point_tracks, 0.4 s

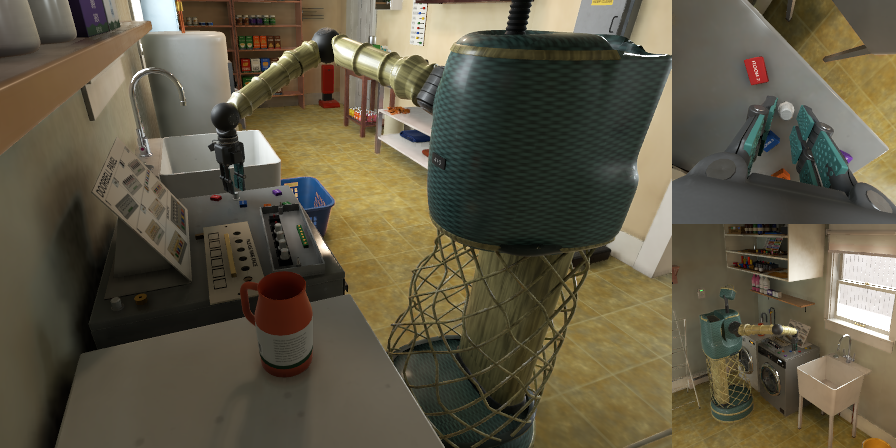R -345 -130 1337, 0 88 48, 71 -34 62, 29. Base. Camera 573, 1 -88 -47
0: (228.8, 150.4, 1.279)
1: (226.9, 186.6, 1.322)
2: (239.5, 182.6, 1.352)
base: (0.000, 0.000, 0.000)

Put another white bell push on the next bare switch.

0: (228.7, 151.2, 1.280)
1: (226.8, 187.3, 1.323)
2: (239.4, 183.3, 1.353)
